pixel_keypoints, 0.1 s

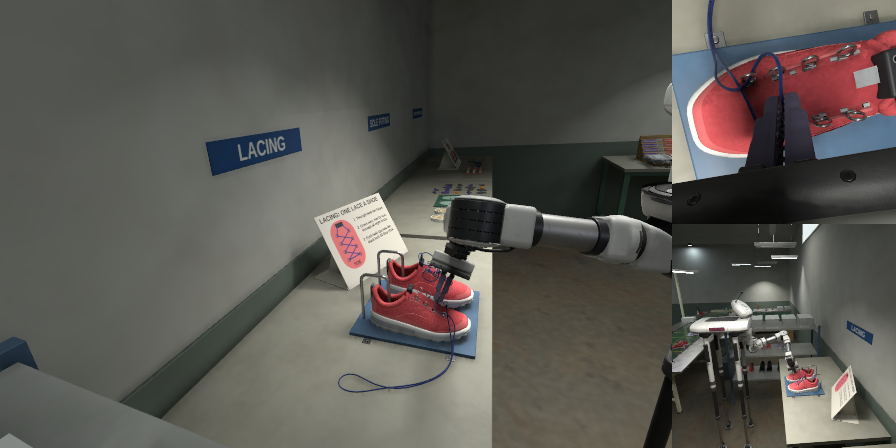R 291 205 956, -37 93 -1, -89 -35 30, 4. Base. Camera 639, -9 -94 -32

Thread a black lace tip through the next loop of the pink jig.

R617548509603608510598605507 B500500500
